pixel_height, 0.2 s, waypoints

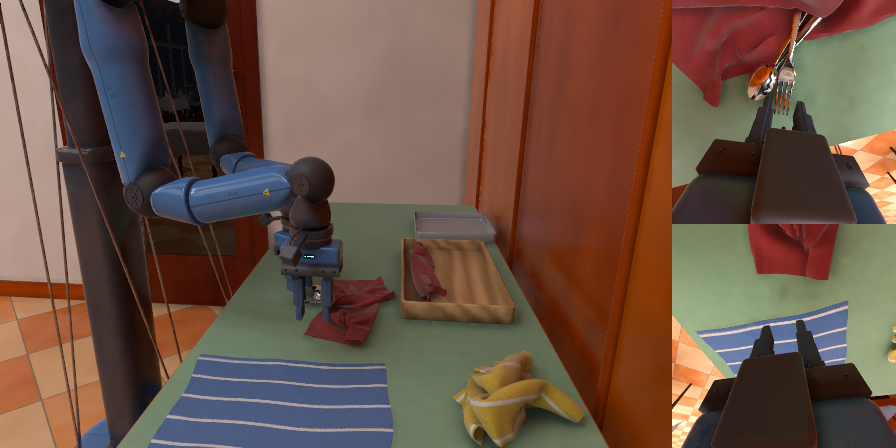R -41 379 744, 0 100 0, 99 0 -13, 34. L -83 431 979, 0 100 0, -69 0 -73, 31. Base. Camera 468, 0 29 96, 100 1 0

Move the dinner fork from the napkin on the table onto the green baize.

R313310089 L299290018500500500500 B500500500
